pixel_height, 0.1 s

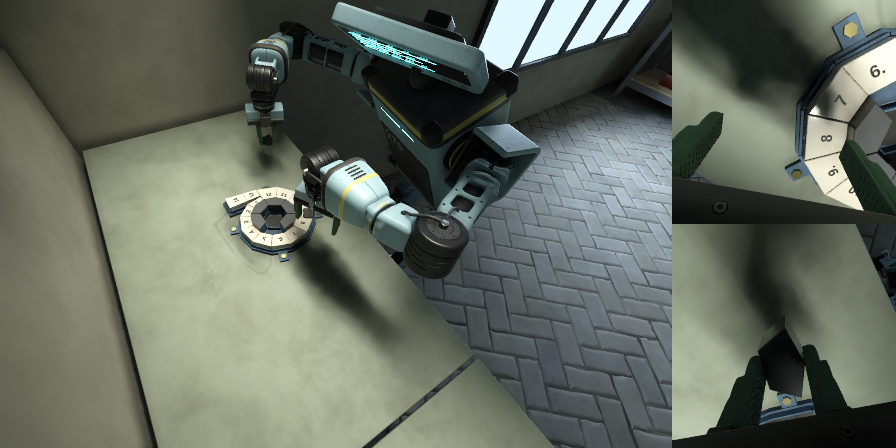R -177 655 872, 0 100 0, 98 0 21, 33. L -1 680 551, -1 100 1, -89 -1 45, 104. Base. Camera 768, 6 78 63, 100 -8 0

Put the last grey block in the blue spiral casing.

R267150114500538500467 L329226087500500499506 B500500500
